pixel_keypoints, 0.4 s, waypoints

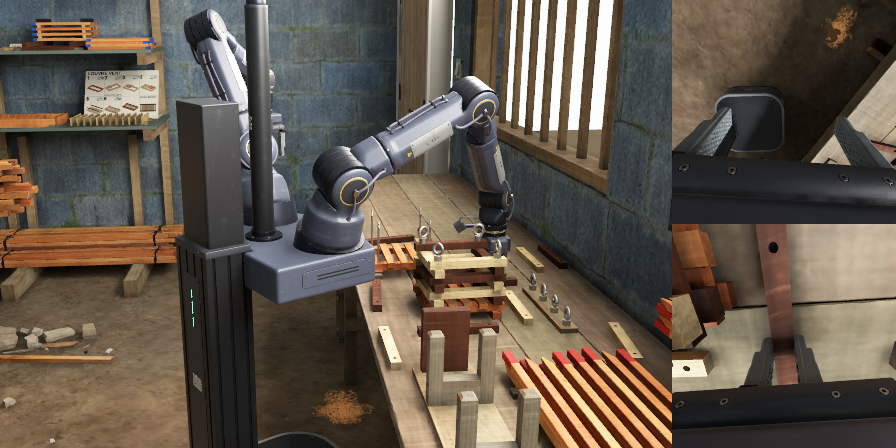R 403 143 1915, 1 96 27, -11 -26 96, 21. L -222 -215 2247, 2 96 27, 88 -14 46, 110. Base. Camera 670, -1 -96 -27

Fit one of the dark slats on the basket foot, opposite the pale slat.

R652446486651516491650512481 L425336500 B500500500
